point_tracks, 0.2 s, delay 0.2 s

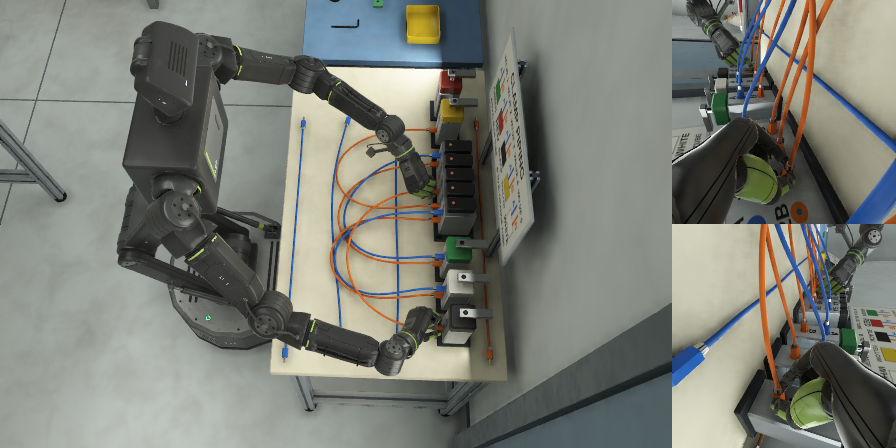R 261 268 1581, 77 25 59, -3 -91 42, 2, tips 14 35 124, 16 58 126, 7 45 62, -10 43 56, -22 42 51. L 276 -95 1748, 75 33 58, 8 -91 42, 1, tips 14 -36 124, 16 -58 126, 7 -45 63, -10 -43 56, -22 -42 51. Base. Camera 1607, -1 -42 -91
0: (403.4, 319.4, 1.510)
1: (436.2, 330.8, 1.577)
2: (435.4, 322.6, 1.586)
3: (0.014, 0.035, 0.124)
4: (0.016, 0.058, 0.126)
5: (0.007, 0.045, 0.062)
6: (-0.010, 0.043, 0.056)
7: (-0.022, 0.042, 0.051)
10: (402.7, 174.0, 1.679)
11: (431.4, 186.5, 1.752)
12: (431.4, 192.9, 1.744)
13: (0.014, -0.036, 0.124)
14: (0.016, -0.058, 0.126)
15: (0.007, -0.045, 0.063)
16: (-0.010, -0.043, 0.056)
17: (-0.022, -0.042, 0.051)
base: (0.000, 0.000, 0.000)

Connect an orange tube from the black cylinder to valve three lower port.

0: (401.6, 319.2, 1.509)
1: (434.6, 331.5, 1.575)
2: (433.6, 321.2, 1.586)
3: (0.015, 0.030, 0.124)
4: (0.016, 0.062, 0.126)
5: (0.007, 0.045, 0.063)
6: (-0.011, 0.043, 0.056)
7: (-0.021, 0.042, 0.051)
10: (400.8, 174.0, 1.678)
11: (429.6, 185.7, 1.753)
12: (429.5, 193.8, 1.742)
13: (0.014, -0.032, 0.124)
14: (0.016, -0.063, 0.126)
15: (0.006, -0.045, 0.063)
